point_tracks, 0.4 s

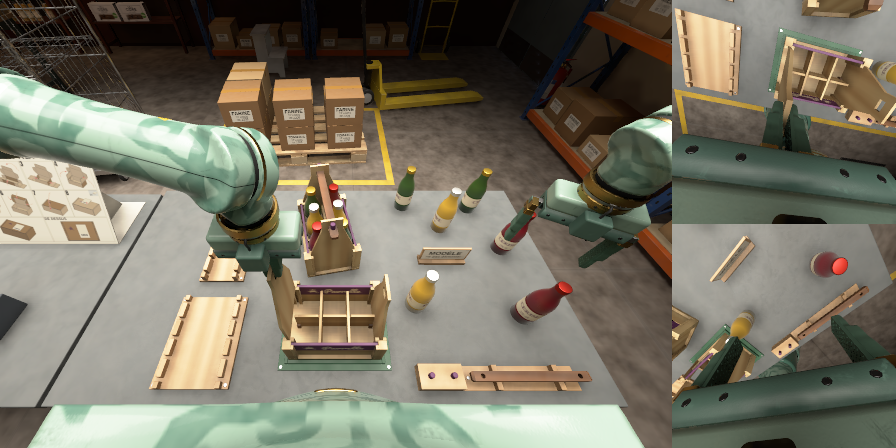R 377 40 457, 0 63 78, 88 37 -30, 110. L -102 72 414, 0 60 80, 100 0 0, 5. Base. Head 0 52. Camera 692, 0 -62 -78
0: (600.8, 198.0, 0.363)
1: (506.9, 231.2, 0.476)
2: (588.8, 260.3, 0.438)
10: (252.8, 223.0, 0.318)
11: (279.8, 267.7, 0.414)
12: (264.1, 267.7, 0.414)
base: (0.000, 0.000, 0.000)
head: (0.000, 0.900)

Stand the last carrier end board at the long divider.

0: (600.7, 198.0, 0.363)
1: (506.9, 231.2, 0.476)
2: (588.7, 260.3, 0.438)
10: (254.6, 220.9, 0.325)
11: (279.0, 266.3, 0.419)
12: (266.7, 266.3, 0.419)
